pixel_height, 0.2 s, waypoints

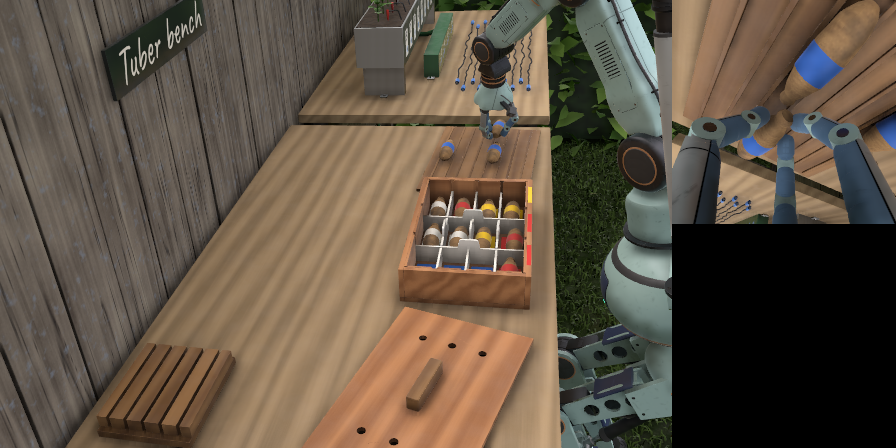R 339 788 1766, 7 97 22, -98 2 20, 22, tips 0 -24 148, 11 9 147, -15 11 147. Base. Camera 846, -4 50 86, 100 9 0

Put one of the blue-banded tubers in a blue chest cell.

R490134073495500501485t500519492i495488495m506488495 B500500500
